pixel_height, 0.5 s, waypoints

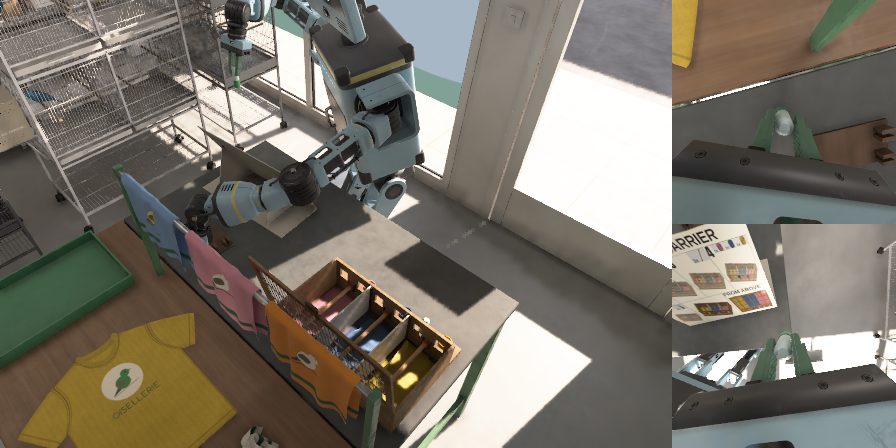R -369 878 1636, -16 96 -21, -79 0 62, 21. L -442 1177 992, -23 97 -7, -31 -1 95, 25. Base. Camera 1242, 0 72 70, 100 0 0

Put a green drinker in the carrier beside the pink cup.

R234070364500500500496 L196254081500500500492 B500500500
